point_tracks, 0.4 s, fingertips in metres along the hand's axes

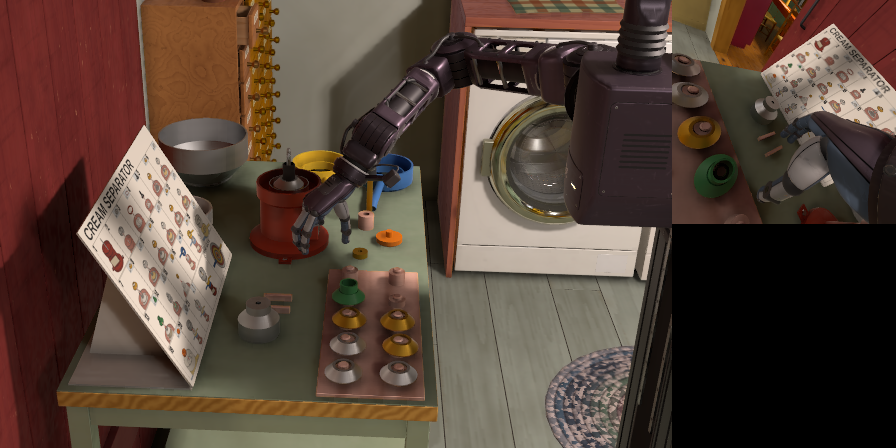R -20 32 1671, -3 89 45, -89 18 -42, 68, tips 13 -1 105, 20 79 106, 5 80 105, -8 33 56, -18 34 49. Base. Camera 892, 2 -89 -45
0: (325.0, 177.6, 1.618)
1: (345.9, 236.5, 1.690)
2: (300.4, 246.2, 1.652)
3 thumb: (0.013, -0.001, 0.105)
4 index: (0.020, 0.079, 0.106)
5 middle: (0.005, 0.080, 0.105)
6 ring: (-0.008, 0.033, 0.056)
7 little: (-0.018, 0.034, 0.049)
base: (0.000, 0.000, 0.000)

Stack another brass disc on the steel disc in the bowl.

0: (347.0, 223.4, 1.565)
1: (367.8, 282.2, 1.637)
2: (321.1, 293.3, 1.599)
4 index: (0.020, 0.080, 0.105)
7 little: (-0.017, 0.033, 0.050)
